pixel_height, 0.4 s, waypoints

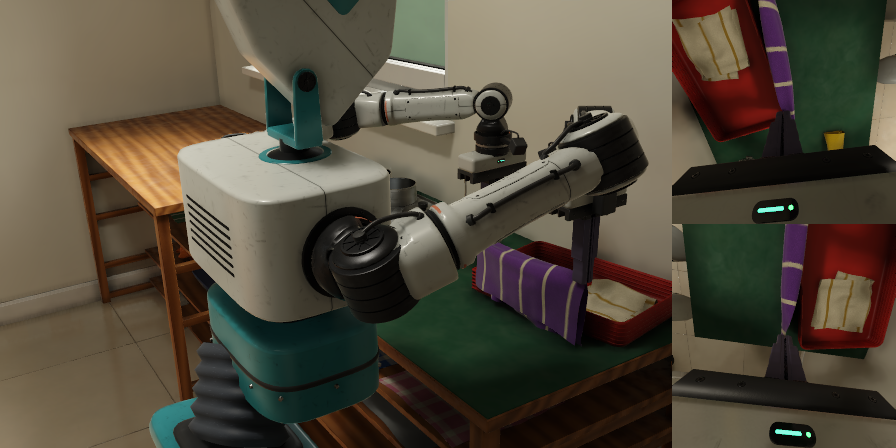R 388 561 1183, 0 100 1, 87 0 49, 2. L 273 560 1390, 0 100 1, -87 0 -49, 2. Base. Camera 702, -2 35 94, 100 5 0

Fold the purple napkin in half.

R581281128500500500499 L490238129500500500499 B500500500
